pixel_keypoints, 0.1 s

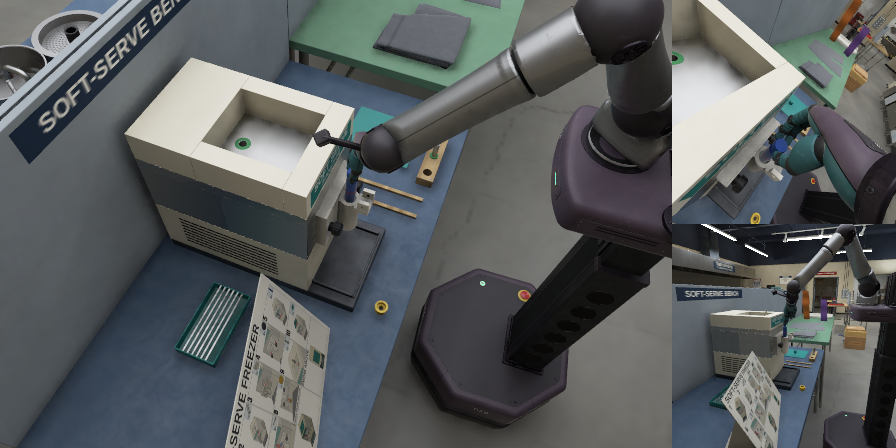R 37 -108 1038, -20 53 82, 12 -82 56, 16, tips 15 31 124, 24 62 125, 6 61 125, -10 43 56, -22 42 51. Base. Camera 1188, 4 -55 -83

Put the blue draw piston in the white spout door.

R530380525516440528516429519t503521493i498487495m500494498r500500500l501499501
